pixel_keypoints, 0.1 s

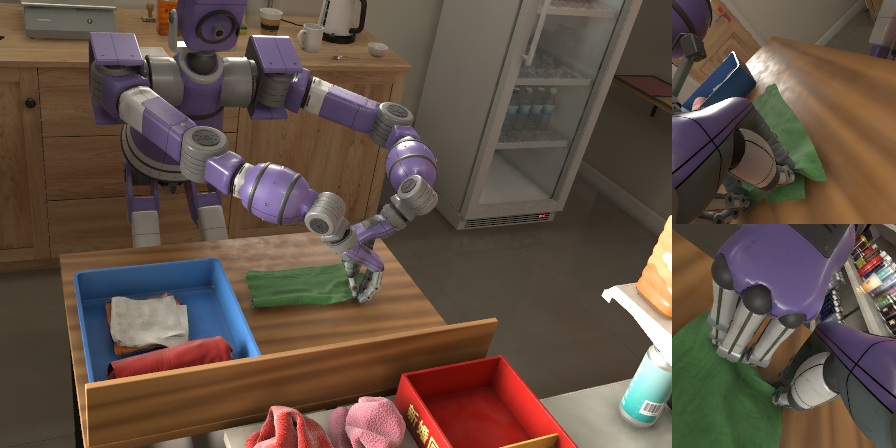R 51 150 1526, -13 90 42, 97 1 26, 0, tips 15 40 125, 20 53 126, 4 49 126, -13 47 122. L 38 95 1592, -21 88 42, 94 6 33, 0, tips 12 -38 125, 18 -50 125, 4 -49 126, -13 -47 121. Base. Camera 927, 16 -84 -52

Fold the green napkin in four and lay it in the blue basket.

R530529500518601500526601500t502524490i500485495m501492496r500501499 L527491500523561502508559499t504509498i503485500m500481500r498478502 B500500500
